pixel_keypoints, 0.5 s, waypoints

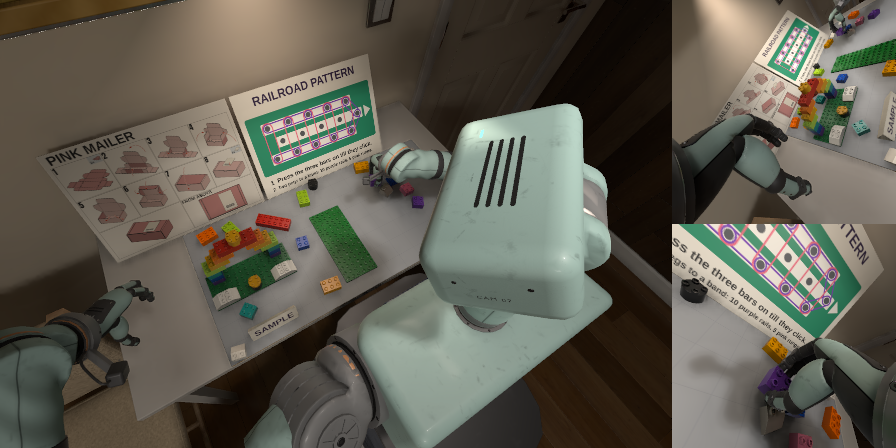R 115 -135 934, -3 50 86, -18 -85 49, 26, tips 13 20 104, 17 59 105, 3 59 105. L -331 160 533, -3 51 86, 1 86 -51, 60, tips 13 -4 105, 18 -76 106, 4 -78 105. Base. Camera 798, 4 -51 -86

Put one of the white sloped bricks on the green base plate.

R513421451512468460508456452t501520494i500487496m501492497 L307633602324694585353626581t500504500i500497499m500499500 B500500500
